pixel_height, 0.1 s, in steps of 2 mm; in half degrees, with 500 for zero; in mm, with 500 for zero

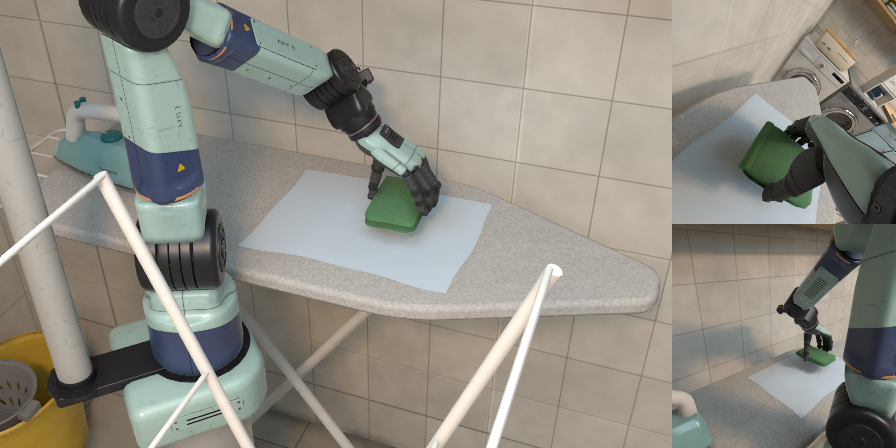R 82 760 1151, 0 100 1, 95 0 -32, 82, tips 15 -2 126, 20 96 126, 4 95 126, -13 94 122, -28 94 107. Camera 1699, -2 58 82, 100 3 0

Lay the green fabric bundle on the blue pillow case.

R418215457499508500485t499506501i500499500m500497500r500497500l500500500
